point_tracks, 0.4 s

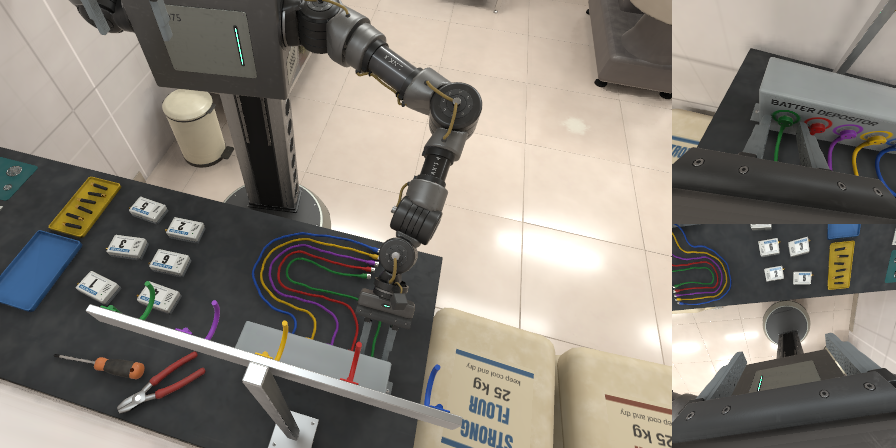R -367 -354 723, -2 55 83, -99 -12 6, 110. L 76 264 811, -24 97 5, -96 -24 14, 36. Base. Camera 879, 2 -55 -83
0: (102.2, -45.4, 0.623)
1: (167.7, 31.5, 0.719)
2: (99.2, 24.8, 0.727)
10: (386.9, 295.9, 0.806)
11: (359.1, 348.5, 0.815)
12: (385.9, 356.5, 0.807)
base: (0.000, 0.000, 0.000)

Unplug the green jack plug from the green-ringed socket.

0: (102.4, -45.6, 0.624)
1: (167.9, 31.3, 0.719)
2: (99.3, 24.6, 0.728)
10: (386.3, 296.9, 0.806)
11: (364.9, 351.4, 0.814)
12: (378.9, 355.5, 0.810)
